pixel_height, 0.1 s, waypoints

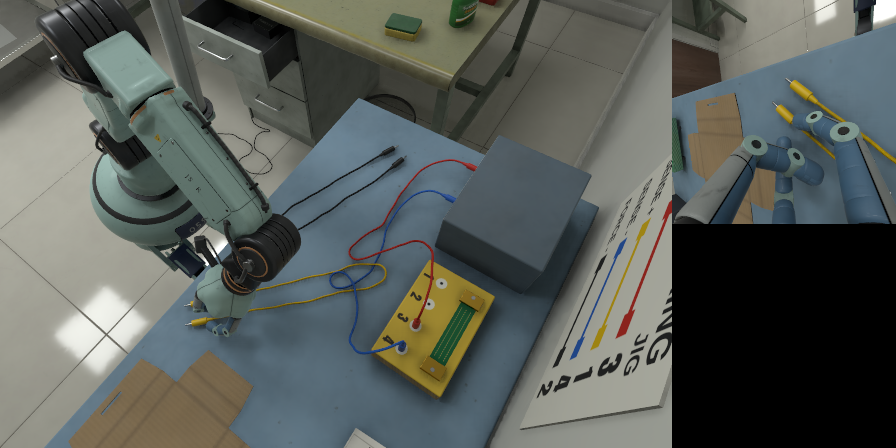R -278 707 218, -60 79 -14, 77 61 16, 29, tips 0 28 103, 17 10 147, -17 9 147. Base. Camera 744, -6 87 49, 100 6 0

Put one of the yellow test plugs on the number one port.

R200318021501501500500t500500499i501500500m499500500 B500500500
